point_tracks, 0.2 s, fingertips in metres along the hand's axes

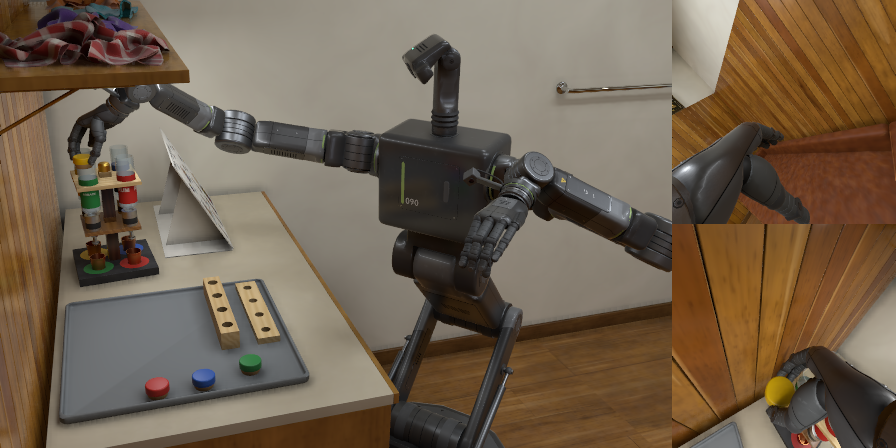R -590 -156 1661, -24 97 4, -83 -22 51, 38, tips 15 19 124, 24 72 125, 6 72 125, -10 43 56, -22 42 51. L 244 74 1226, -28 96 -6, 46 19 87, 96, tips 15 12 123, 21 -106 124, 4 -106 125, -13 -107 122, -28 -104 102. Base. Camera 1665, 1 -93 -38
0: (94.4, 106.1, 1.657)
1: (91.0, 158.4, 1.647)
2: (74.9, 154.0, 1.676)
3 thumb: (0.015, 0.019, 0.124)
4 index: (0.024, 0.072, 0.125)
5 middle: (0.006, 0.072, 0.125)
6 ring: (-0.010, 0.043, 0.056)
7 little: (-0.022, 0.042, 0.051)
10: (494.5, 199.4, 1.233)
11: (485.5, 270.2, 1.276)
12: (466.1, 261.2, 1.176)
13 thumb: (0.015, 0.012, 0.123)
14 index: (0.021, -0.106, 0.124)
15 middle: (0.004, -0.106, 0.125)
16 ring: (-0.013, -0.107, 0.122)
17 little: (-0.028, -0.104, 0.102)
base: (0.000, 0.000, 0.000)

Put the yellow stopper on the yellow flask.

0: (91.7, 94.9, 1.697)
1: (86.2, 145.3, 1.690)
2: (74.6, 142.3, 1.712)
3 thumb: (0.017, 0.041, 0.119)
4 index: (0.023, 0.061, 0.123)
5 middle: (0.006, 0.062, 0.122)
6 ring: (-0.010, 0.044, 0.056)
10: (494.6, 199.3, 1.233)
11: (485.4, 270.1, 1.276)
12: (466.1, 261.1, 1.176)
